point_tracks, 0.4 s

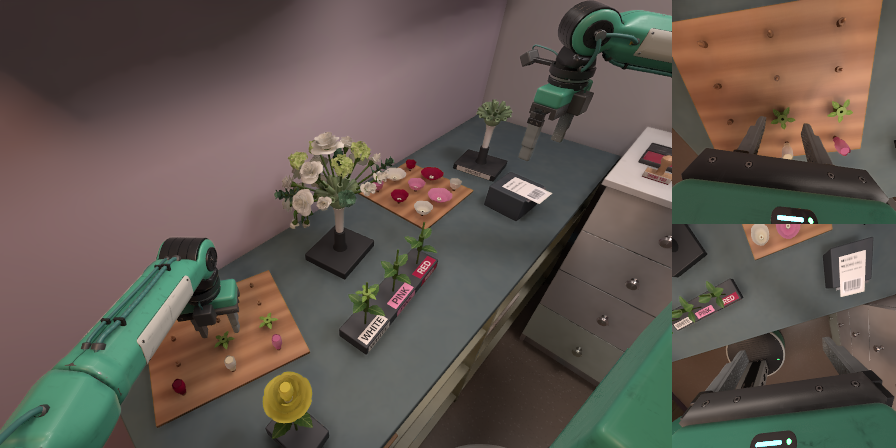R 418 -162 706, 3 76 65, 80 -41 43, 110. L -237 214 714, 3 75 66, 98 -14 10, 53. Base. Camera 687, -3 -76 -65
0: (565.5, 82.7, 0.627)
1: (523.4, 153.4, 0.677)
2: (558.7, 133.7, 0.734)
10: (202.2, 290.9, 0.635)
11: (237.0, 324.3, 0.718)
12: (200.8, 330.3, 0.710)
base: (0.000, 0.000, 0.000)

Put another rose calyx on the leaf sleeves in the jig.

0: (565.5, 82.7, 0.627)
1: (523.4, 153.4, 0.677)
2: (558.6, 133.7, 0.734)
10: (203.2, 290.7, 0.635)
11: (237.9, 324.1, 0.718)
12: (201.6, 330.1, 0.711)
